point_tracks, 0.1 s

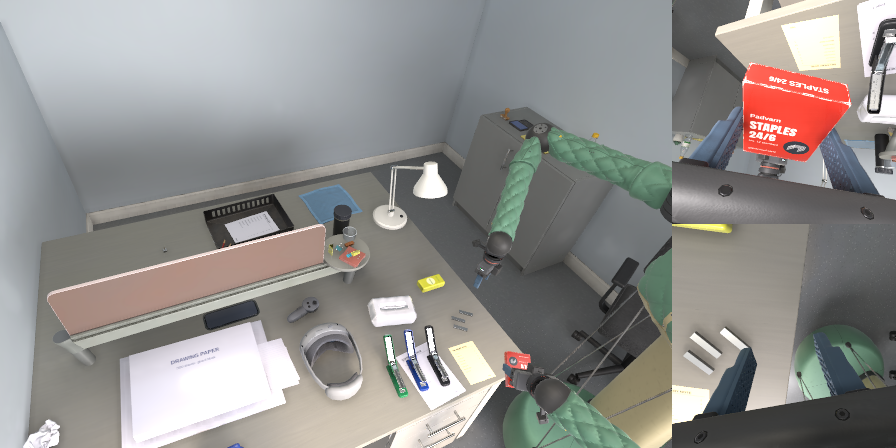R 571 222 1634, -7 73 68, 73 -42 54, 56. L 546 435 1236, 3 3 100, -99 -16 3, 70. Base. Camera 1345, 7 -73 -68
0: (490.2, 258.9, 1.553)
1: (475.0, 284.4, 1.613)
2: (485.4, 274.8, 1.654)
10: (536.9, 383.8, 1.116)
11: (503.3, 366.8, 1.237)
12: (533.7, 372.1, 1.234)
base: (0.000, 0.000, 0.000)

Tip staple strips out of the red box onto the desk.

0: (484.4, 272.0, 1.545)
1: (471.8, 298.5, 1.602)
2: (477.6, 285.8, 1.651)
10: (562.1, 404.5, 1.070)
11: (519.2, 384.0, 1.181)
12: (546.1, 381.7, 1.195)
base: (0.000, 0.000, 0.001)
